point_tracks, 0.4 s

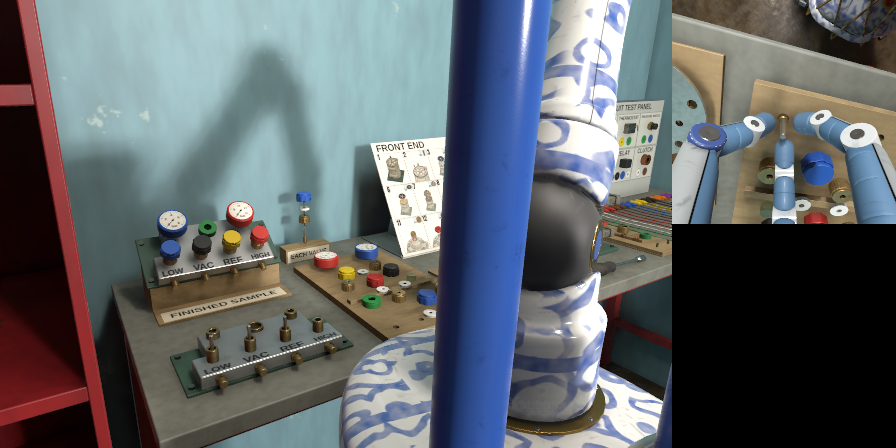R 242 125 897, 1 96 28, -97 7 -22, 19, tips 0 -17 147, 15 9 146, -15 9 146. Base. Camera 407, -1 -96 -29
0: (470.2, 228.6, 0.864)
1: (475.0, 289.4, 0.901)
2: (456.0, 291.5, 0.893)
3: (0.000, -0.017, 0.147)
4: (0.015, 0.009, 0.146)
5: (-0.015, 0.009, 0.146)
base: (0.000, 0.000, 0.000)

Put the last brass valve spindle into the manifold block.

0: (470.1, 229.8, 0.864)
1: (473.3, 290.6, 0.901)
2: (457.6, 292.4, 0.894)
3: (0.000, -0.011, 0.146)
4: (0.011, 0.007, 0.146)
5: (-0.011, 0.006, 0.146)
